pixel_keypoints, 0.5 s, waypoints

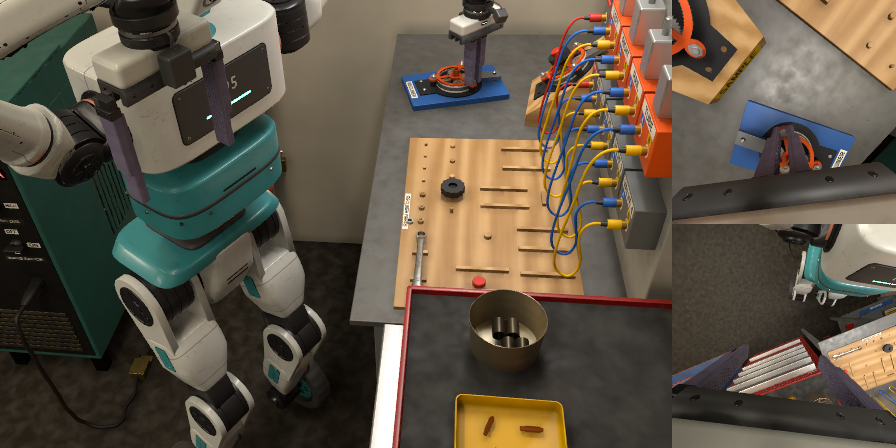R -187 -77 866, 7 75 66, 63 -54 55, 128. L 332 -354 1717, 7 74 67, -82 42 -39, 12. Base. Camera 954, -7 -75 -66

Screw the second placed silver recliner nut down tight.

R325276500300452500391363500 L638213500631279506639283494 B500500500
